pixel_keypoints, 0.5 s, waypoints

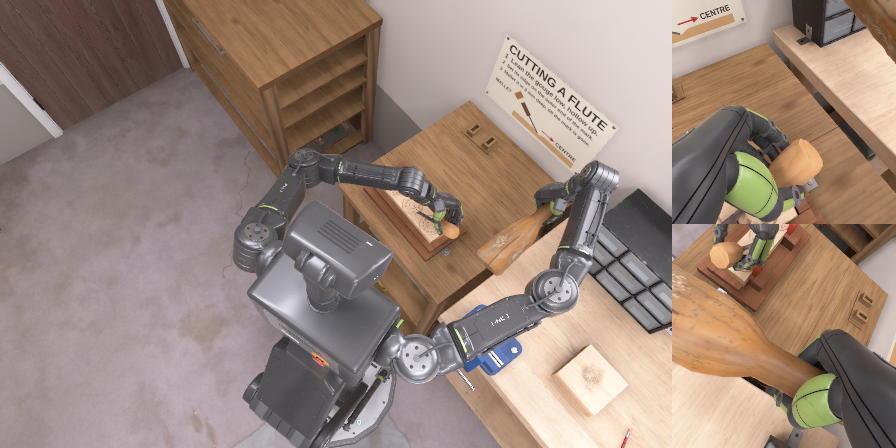R 561 -10 1295, 21 70 68, -55 -49 67, 0, tips 14 46 121, 21 48 125, 4 42 121, -12 47 122, -27 47 109. L 324 10 1415, 14 77 62, -89 38 -26, 32, tips 15 -21 124, 21 -69 125, 3 -68 125, -13 -63 122, -27 -65 109. Base. Camera 2278, -2 -42 -91

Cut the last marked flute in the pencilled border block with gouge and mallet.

R688421552684472554680465554t510533480i495463473m501494496l501500500 L610454500604507502615499499t503462486i499521493m501511496r501506498l500499500 B500500500
